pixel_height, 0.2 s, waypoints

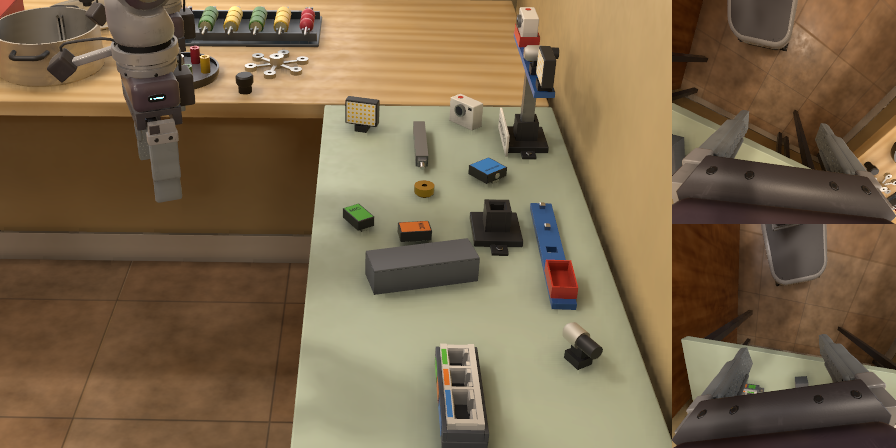R -204 532 972, 0 100 0, -33 0 94, 94. L -250 589 1316, 0 100 0, -33 0 94, 94. Base. Camera 772, 0 53 85, 100 1 0

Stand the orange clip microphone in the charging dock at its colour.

R159167240500500500500 L167088183500500500500 B552516468
